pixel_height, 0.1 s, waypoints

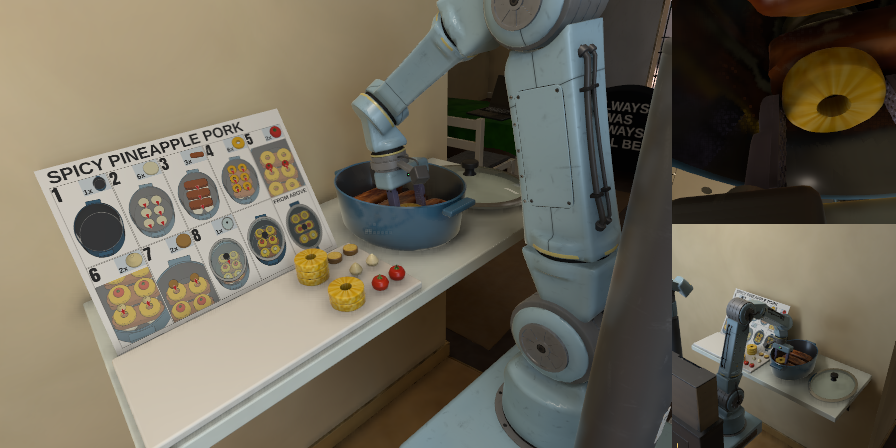R 79 358 718, 11 98 -14, 79 0 62, 55. Camera 432, -5 46 89, 99 11 0

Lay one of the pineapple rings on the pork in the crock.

R398211073500501500510
